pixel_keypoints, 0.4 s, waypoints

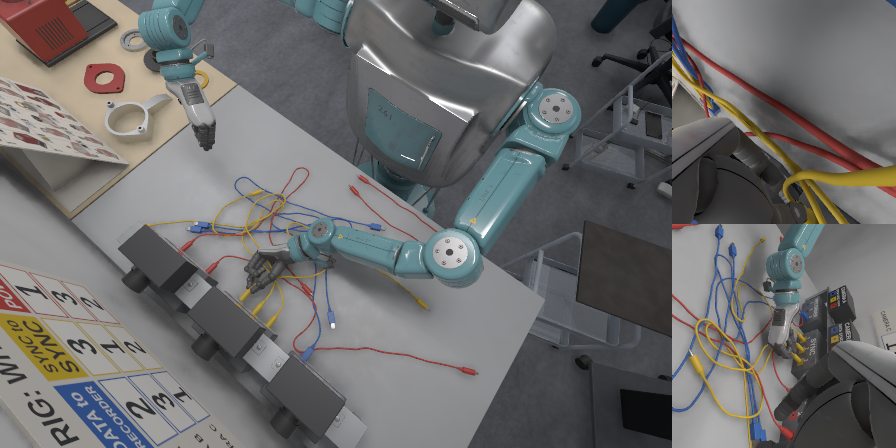R -310 -195 742, -29 51 81, 56 78 -28, 12, tips 15 28 124, 15 66 125, 6 44 74. L -201 151 769, -55 83 -12, 75 43 -51, 0, tips 16 -40 123, 16 -55 124, 6 -44 71. Base. Camera 809, 4 -37 -93

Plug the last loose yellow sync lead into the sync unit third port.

Rt500500500i500500500m500500500 L444530500420596498413587503t502478490i504520490m500500495 B500500500
